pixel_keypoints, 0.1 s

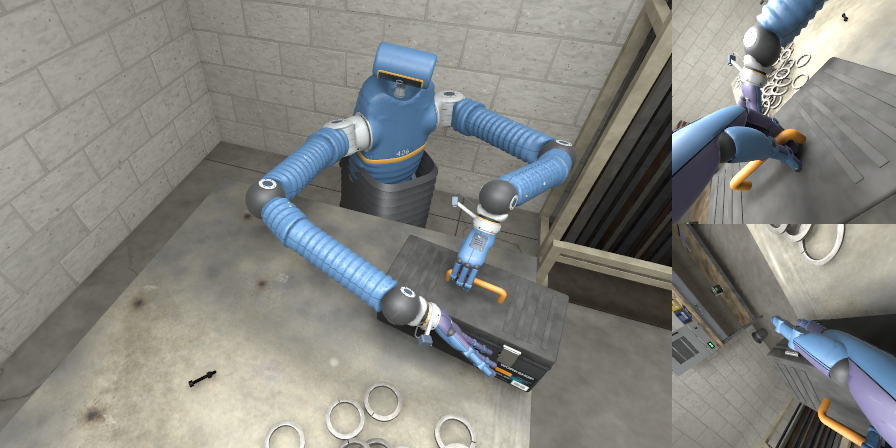R 373 247 900, 94 -13 -31, 29 78 56, 55, tips 78 101 99, 37 164 107, 6 177 111, -24 167 106. L 334 137 1074, 1 68 73, 50 -64 59, 6, tips 14 -30 144, 23 -52 141, 6 -50 141, -10 -63 137. Camera 1086, -1 -69 -72

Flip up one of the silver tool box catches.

R610664503664643501666677505t500500500i500500500r499500501 L631541518622579513620585518t502491500i499505500m500500500r500500500
